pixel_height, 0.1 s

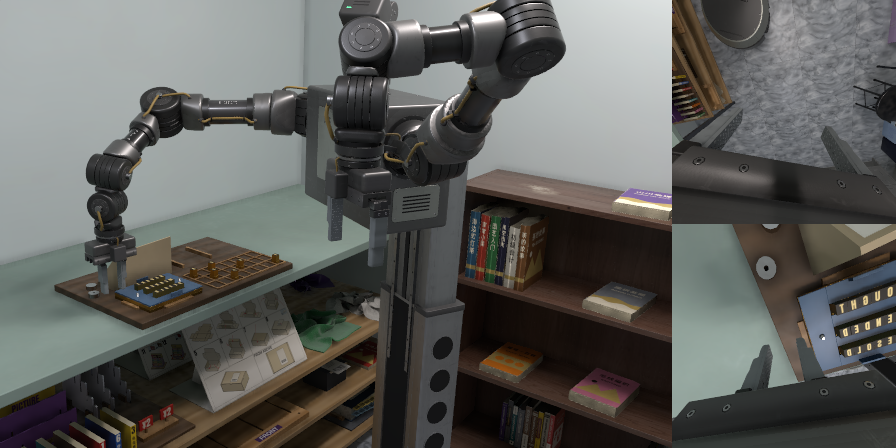R -517 683 1614, 0 100 1, 69 -1 72, 35. L 40 342 995, 0 100 0, 47 0 -88, 110. Base. Camera 762, 1 30 95, 100 -4 0

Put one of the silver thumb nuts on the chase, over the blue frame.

R098283080499440500500 L353243420 B500500500
